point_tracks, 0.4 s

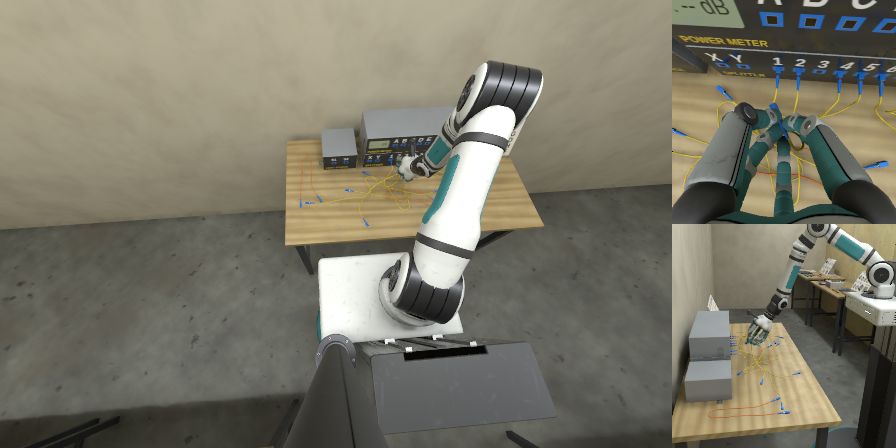R 305 -255 1034, -10 -19 98, 67 71 21, 32, tips 0 -19 147, 8 0 146, 17 22 141, -15 20 147, -8 0 147. Base. Camera 950, 0 -41 -91
0: (412.5, 166.1, 0.916)
1: (397.6, 163.3, 1.028)
2: (404.4, 171.9, 1.039)
3: (0.000, -0.019, 0.147)
4: (0.008, 0.000, 0.146)
5: (0.017, 0.022, 0.141)
6: (-0.015, 0.020, 0.147)
7: (-0.008, 0.000, 0.147)
base: (0.000, 0.000, 0.000)

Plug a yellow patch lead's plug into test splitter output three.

0: (413.2, 167.1, 0.957)
1: (403.0, 162.0, 1.068)
2: (405.2, 172.6, 1.080)
3: (0.000, -0.018, 0.146)
4: (-0.003, 0.000, 0.141)
6: (-0.014, 0.019, 0.146)
7: (0.003, 0.000, 0.141)
